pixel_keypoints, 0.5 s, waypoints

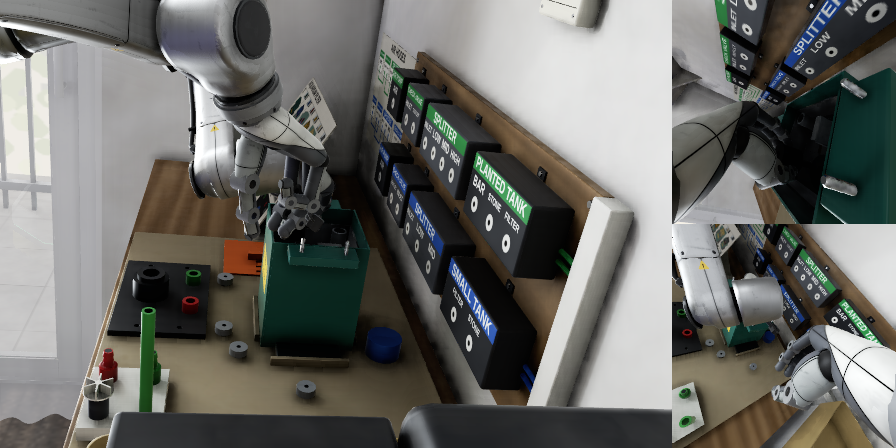R -76 0 736, -20 91 35, 72 -11 69, 22, tips 15 32 134, 26 70 135, 7 70 135, -11 44 71. L -61 -2 1066, -30 58 76, -62 49 -62, 29, tips 15 -26 134, 26 -68 135, 7 -74 135, -11 -47 60. Base. Camera 623, 14 -90 -40

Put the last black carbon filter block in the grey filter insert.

R450340500417501502444496498t500500500m500499500r500500500 L481439506454517510468502501t498483496i498506499m500507498r500501500 B500500500
